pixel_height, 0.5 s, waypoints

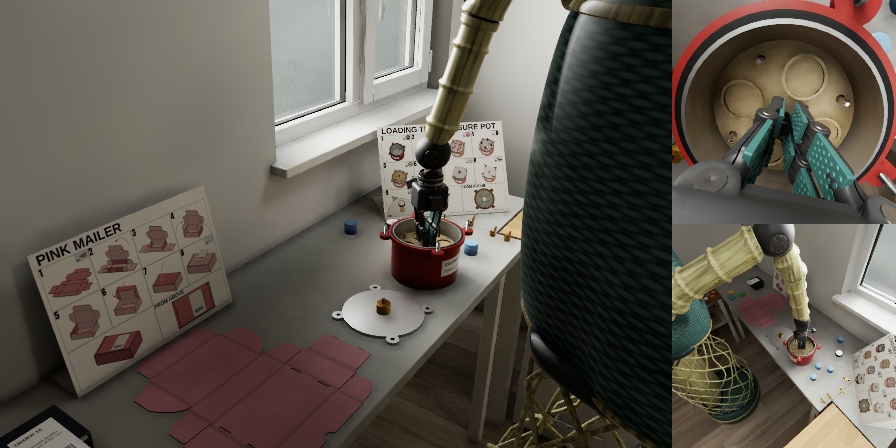R 234 699 1365, 0 100 1, 97 0 25, 11. Base. Camera 810, 0 44 90, 100 0 0

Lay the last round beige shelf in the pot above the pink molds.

R424241096500500500496 B500500500
